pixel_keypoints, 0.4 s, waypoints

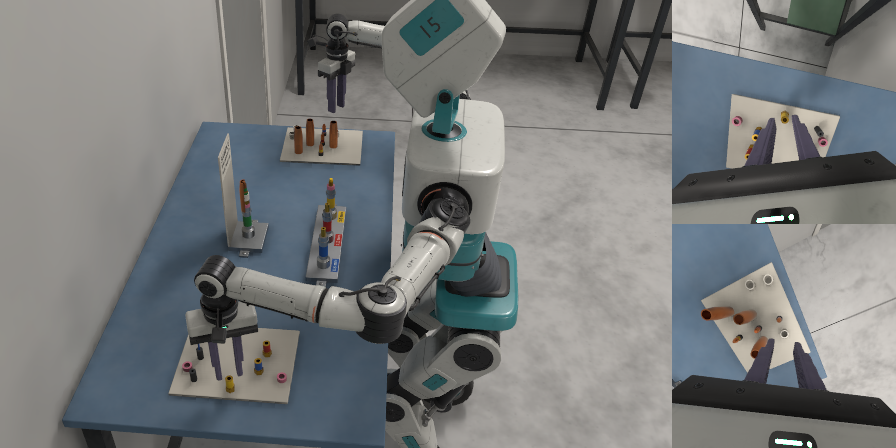R 1 -373 2158, -1 78 62, 60 -49 63, 36. L -218 297 1389, -1 78 62, -96 16 -21, 30. Base. Camera 2008, 1 -78 -62

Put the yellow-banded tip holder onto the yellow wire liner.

L388673516381735515405727515 B500500500
